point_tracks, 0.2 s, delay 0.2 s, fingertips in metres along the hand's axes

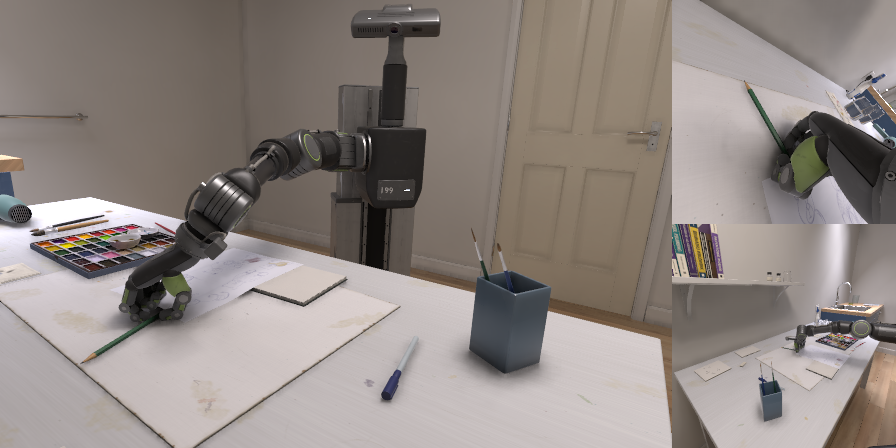R -279 150 655, -3 97 24, -99 0 -11, 6, tips 18 35 97, 21 64 97, 6 50 71, -12 46 64, -25 44 58. Camera 317, 2 -97 -25
0: (148.6, 245.8, 0.626)
1: (163.3, 319.7, 0.656)
2: (146.0, 320.1, 0.654)
3 thumb: (0.018, 0.035, 0.097)
4 index: (0.021, 0.064, 0.097)
5 middle: (0.006, 0.050, 0.071)
6 ring: (-0.012, 0.046, 0.064)
7 little: (-0.025, 0.044, 0.058)

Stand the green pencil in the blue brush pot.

0: (148.2, 248.5, 0.627)
1: (160.9, 322.0, 0.658)
2: (147.5, 322.2, 0.656)
3 thumb: (0.018, 0.037, 0.098)
4 index: (0.023, 0.056, 0.095)
5 middle: (0.007, 0.050, 0.071)
6 ring: (-0.012, 0.047, 0.063)
7 little: (-0.026, 0.044, 0.057)
